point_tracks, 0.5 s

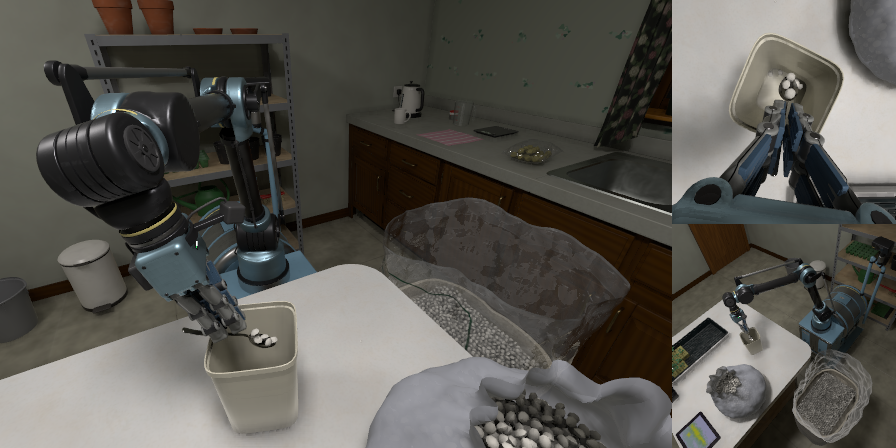R -157 137 458, 27 79 55, 32 46 -82, 6. Camera 1425, -1 -87 -50
0: (177.9, 258.0, 0.392)
1: (223.4, 313.6, 0.469)
2: (224.1, 326.9, 0.447)

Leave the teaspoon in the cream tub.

0: (235.4, 255.6, 0.415)
1: (241.4, 319.3, 0.480)
2: (242.6, 329.2, 0.464)
